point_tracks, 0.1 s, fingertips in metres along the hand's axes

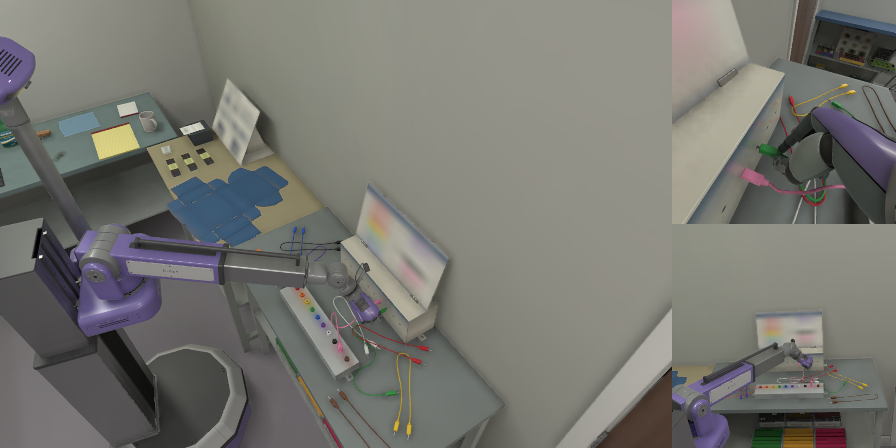R 141 305 1565, 33 36 87, 51 71 -49, 0, tips 15 41 122, 16 62 122, 6 36 86, -8 31 77, -18 32 69. Base. Camera 1392, -3 -71 -70
0: (366.6, 304.6, 1.460)
1: (374.5, 309.4, 1.569)
2: (377.8, 314.1, 1.560)
3 thumb: (0.015, 0.041, 0.122)
4 index: (0.016, 0.062, 0.122)
5 middle: (0.006, 0.036, 0.086)
6 ring: (-0.008, 0.031, 0.077)
7 little: (-0.018, 0.032, 0.069)
base: (0.000, 0.000, 0.000)

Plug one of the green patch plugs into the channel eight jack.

0: (366.9, 304.5, 1.460)
1: (374.7, 309.4, 1.570)
2: (378.0, 314.0, 1.560)
3 thumb: (0.017, 0.056, 0.115)
4 index: (0.017, 0.052, 0.120)
5 middle: (0.007, 0.034, 0.082)
6 ring: (-0.008, 0.030, 0.073)
7 little: (-0.016, 0.031, 0.066)
